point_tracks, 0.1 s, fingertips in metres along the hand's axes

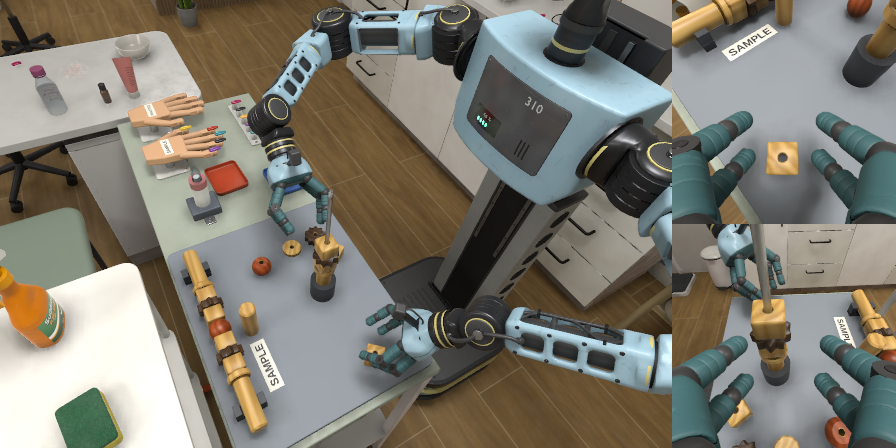R -60 -3 810, 33 95 -1, -90 30 -33, 58, tips 19 -37 131, 19 37 131, -19 35 131, -19 -36 131. L 74 221 776, -72 32 62, 21 -75 63, 51, tips 19 34 131, 19 -33 131, -19 -34 131, -19 33 131. Base. Camera 825, 7 -63 -78
0: (284.8, 163.4, 0.811)
1: (322.7, 215.3, 0.822)
2: (285.9, 227.4, 0.797)
3 thumb: (0.019, -0.037, 0.131)
4 index: (0.019, 0.037, 0.131)
5 middle: (-0.019, 0.035, 0.131)
6 ring: (-0.019, -0.036, 0.131)
10: (429.3, 331.1, 0.701)
11: (377.1, 324.0, 0.798)
12: (371.4, 359.0, 0.753)
13 thumb: (0.019, 0.034, 0.131)
14 index: (0.019, -0.033, 0.131)
15 middle: (-0.019, -0.034, 0.131)
16 ring: (-0.019, 0.033, 0.131)
base: (0.000, 0.000, 0.000)

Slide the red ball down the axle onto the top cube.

0: (269.6, 175.1, 0.852)
1: (300.3, 228.2, 0.853)
2: (262.2, 235.8, 0.834)
3 thumb: (0.019, -0.038, 0.131)
4 index: (0.019, 0.038, 0.131)
5 middle: (-0.019, 0.036, 0.131)
6 ring: (-0.019, -0.037, 0.131)
10: (429.2, 331.4, 0.701)
11: (377.1, 324.1, 0.798)
12: (371.3, 359.4, 0.753)
14 index: (0.019, -0.034, 0.131)
